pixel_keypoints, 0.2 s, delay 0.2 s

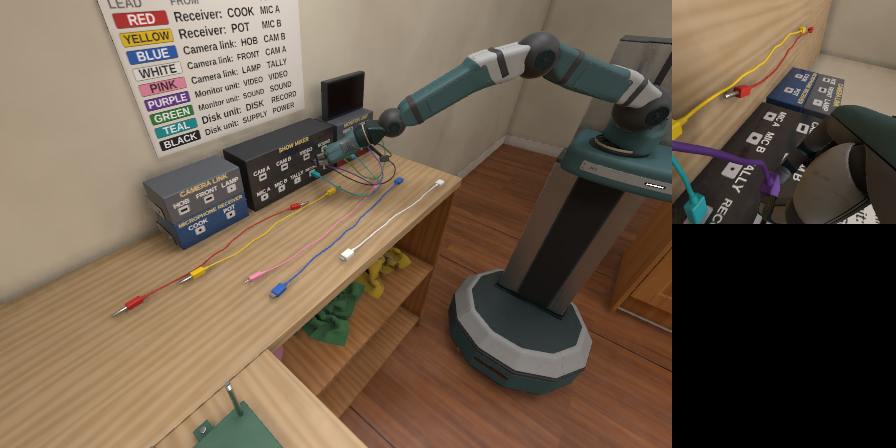R -47 -190 942, -62 8 78, -68 45 -58, 7, tips 15 32 124, 16 62 125, 6 45 63. Base. Camera 540, 0 -79 -62

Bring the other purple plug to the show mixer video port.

R503385514481399511477402517t500510497i501489497m500500500 B500500500
